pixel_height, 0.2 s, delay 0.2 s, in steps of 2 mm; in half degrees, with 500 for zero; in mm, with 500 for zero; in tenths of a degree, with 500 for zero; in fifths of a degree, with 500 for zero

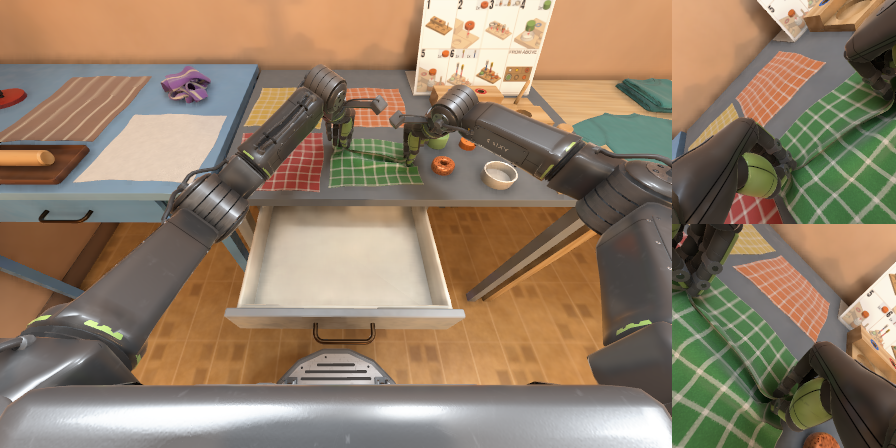R 198 450 551, 0 100 0, -11 0 99, 0, tips 14 31 124, 18 43 123, 6 44 63, -10 41 57, -22 41 52. L 24 421 567, 1 100 1, -26 1 -97, 0, tips 15 -48 120, 22 -50 126, 4 -46 125, -13 -47 122, -28 -49 109. Base. Head 0 54. Camera 1305, 0 81 58, 100 0 0

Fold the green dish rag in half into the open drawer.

R407154429500500500500t507546476i509464472m500500499r499502499l500500500 L344142443t506471481i496525486m502511493r500500500l500500500 B500500500 E501500
